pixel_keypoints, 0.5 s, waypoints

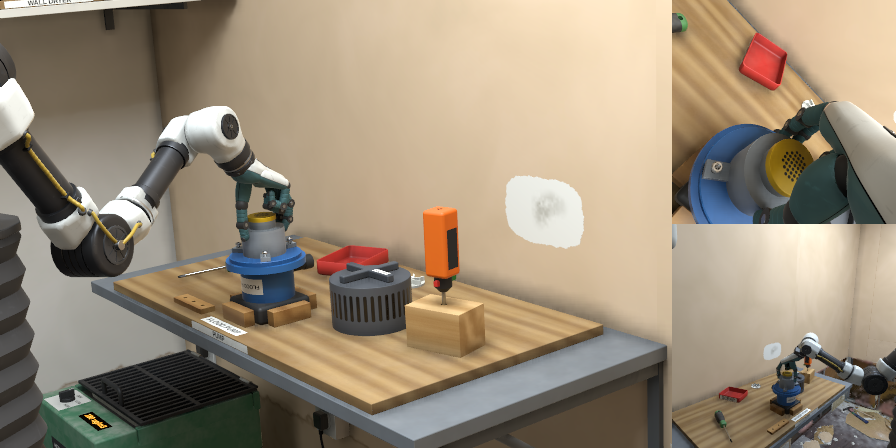R -130 7 2002, 7 97 23, 69 -21 69, 71, tips 15 3 125, 23 89 126, 6 89 125, -10 41 57, -21 40 52. Base. Camera 640, -7 -97 -23

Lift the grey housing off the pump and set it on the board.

R419373495409479497440467492t501522499i499490501m500488498r500500500l500500500 B500500500
